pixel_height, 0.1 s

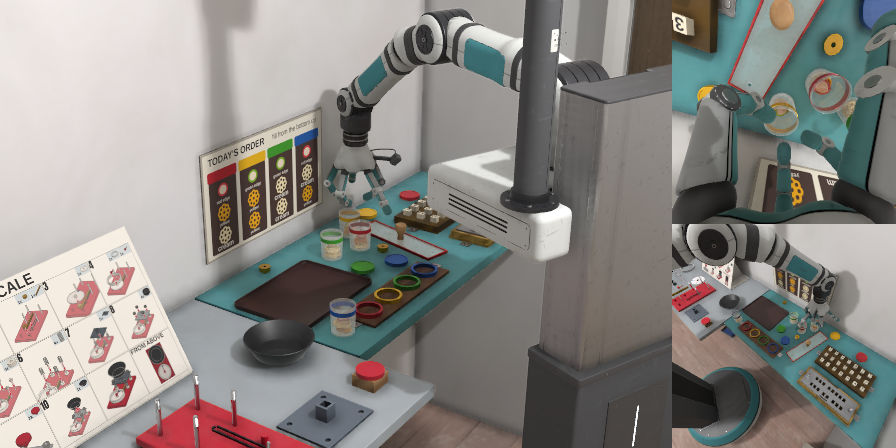R 40 878 2175, 0 100 1, -93 0 -36, 41, tips 0 -28 132, 113 -36 129, 17 23 133, -17 23 133, -112 -36 130. Base. Camera 971, 0 40 92, 100 1 0

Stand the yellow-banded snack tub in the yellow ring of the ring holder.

R363201098500500500500t500500501i500500500m500500500r500500500l499499498 B500500500
